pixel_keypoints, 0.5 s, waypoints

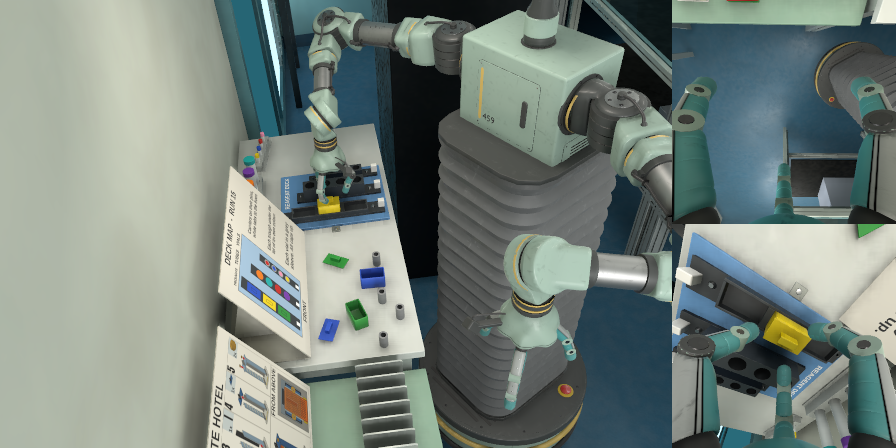R -13 -92 1633, 8 74 67, -99 14 -3, 60, tips 0 -38 147, 32 19 147, -33 19 147. L 310 228 987, 11 73 67, -57 -51 64, 142, tips 0 82 147, 71 -41 147, -71 -41 147. Base. Camera 1136, -11 -73 -67

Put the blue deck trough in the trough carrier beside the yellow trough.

R504432445520474460496498436t500498500i503502500m497502500 L691636500647657500722753500 B500500500
